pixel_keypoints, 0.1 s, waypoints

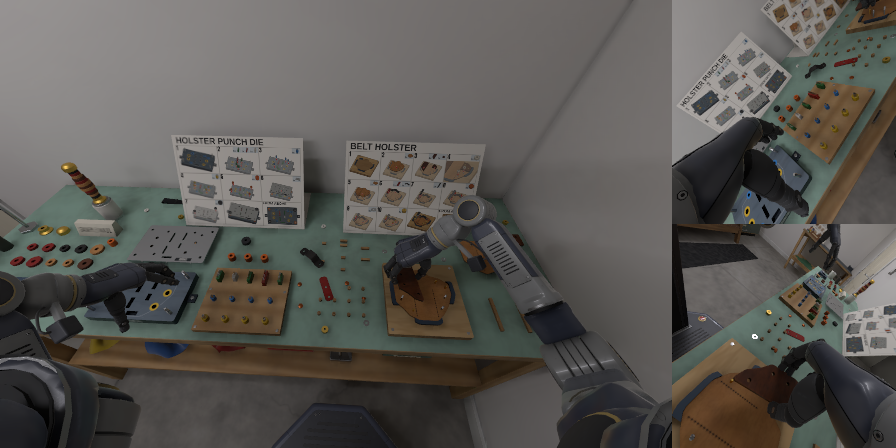R 184 140 659, 2 70 71, -100 6 -3, 46, tips 15 15 124, 24 75 125, 7 76 125, -10 43 56, -22 42 51. L -401 168 539, 0 67 75, -46 66 -59, 96, tips 15 12 123, 21 -106 124, 4 -106 125, -13 -107 122, -28 -104 102. Base. Head 3 48. Camera 667, 0 -67 -74

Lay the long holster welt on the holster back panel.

R581549487580588494561588498t503534491i498483496m499482495r500499500l500500500 L278572502289651503337583502 B500500500 E501500
